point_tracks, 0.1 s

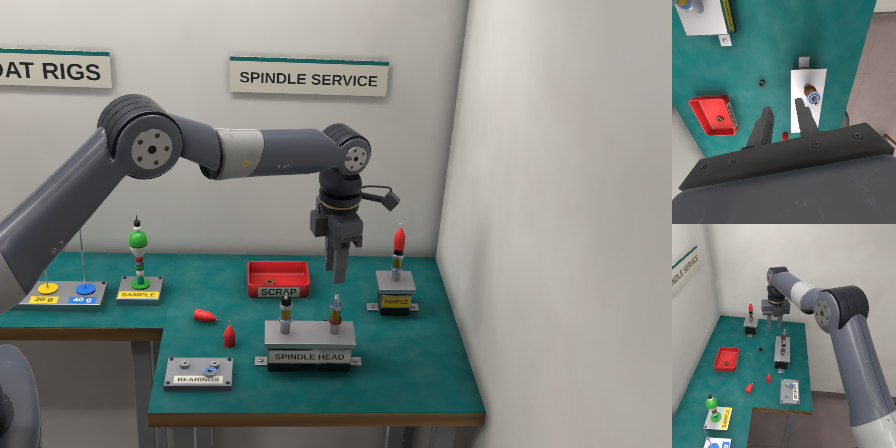R -2 78 1455, -6 88 48, 32 47 -82, 33. Base. Camera 921, 6 -88 -48
0: (338.4, 206.6, 1.398)
1: (329.0, 261.1, 1.477)
2: (339.0, 277.0, 1.433)
base: (0.000, 0.000, 0.000)

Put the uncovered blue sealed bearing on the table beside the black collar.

0: (342.0, 215.3, 1.363)
1: (331.9, 270.3, 1.443)
2: (342.5, 287.6, 1.398)
